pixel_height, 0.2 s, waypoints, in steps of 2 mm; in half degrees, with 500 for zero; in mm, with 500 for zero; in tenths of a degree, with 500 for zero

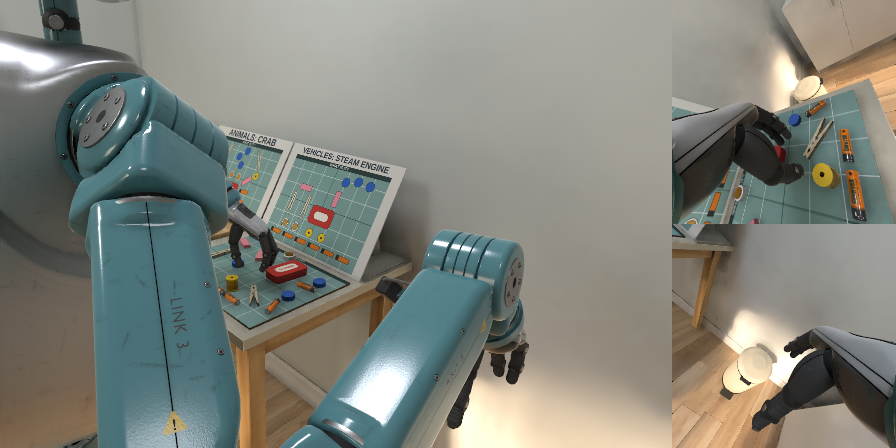R 188 357 423, 0 100 0, 71 0 70, 96, tips 15 -12 123, 21 106 124, 4 106 125. L -171 433 907, 0 100 0, -98 0 20, 42, tips 15 -19 124, 24 -75 125, 7 -76 126. Base. Camera 1242, 2 34 94, 100 -4 0

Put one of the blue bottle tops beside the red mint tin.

R481391442500500500500 L315260404500478500499t500500500i500500500m500500500 B500500500
